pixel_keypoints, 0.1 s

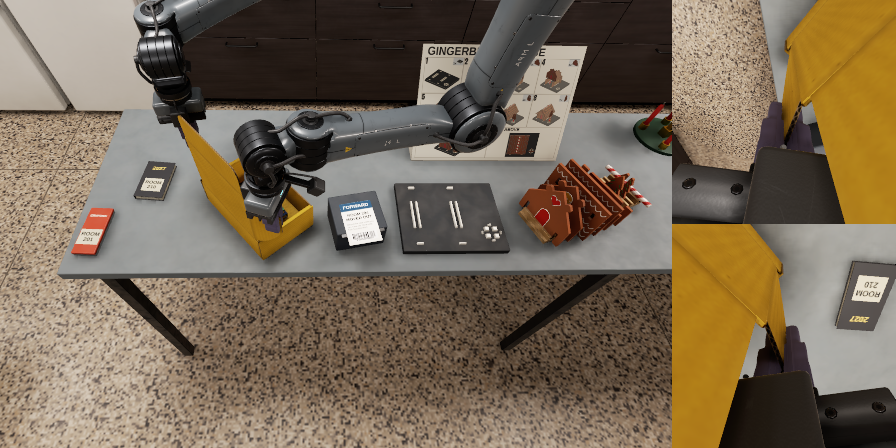R -329 -194 891, -3 55 83, -98 15 -14, 6. L -123 -1 772, -3 55 83, 29 -79 53, 6. Base. Camera 1678, 3 -55 -83

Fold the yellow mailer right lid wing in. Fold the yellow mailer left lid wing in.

R345309501365373499356373502 L432435507440486504438499508
